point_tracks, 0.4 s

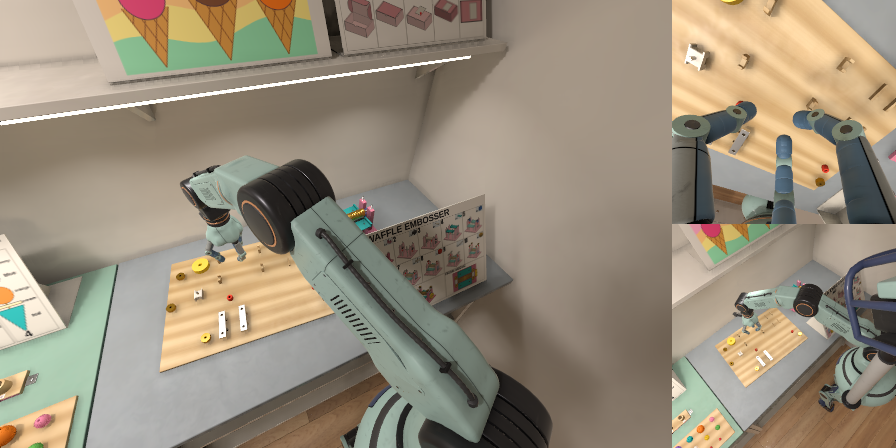R -306 91 770, 0 69 72, 92 -28 26, 36, tips 0 -40 147, 16 10 147, -16 10 147. Base. Camera 754, 0 -69 -72
0: (221.6, 226.2, 0.683)
1: (225.1, 255.9, 0.763)
2: (243.9, 250.2, 0.778)
3: (0.000, -0.040, 0.147)
4: (0.016, 0.010, 0.147)
5: (-0.016, 0.010, 0.147)
base: (0.000, 0.000, 0.000)

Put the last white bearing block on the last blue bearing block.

0: (185.4, 248.8, 0.669)
1: (192.5, 276.4, 0.749)
2: (212.4, 270.7, 0.763)
4: (0.017, 0.010, 0.147)
5: (-0.016, 0.009, 0.147)
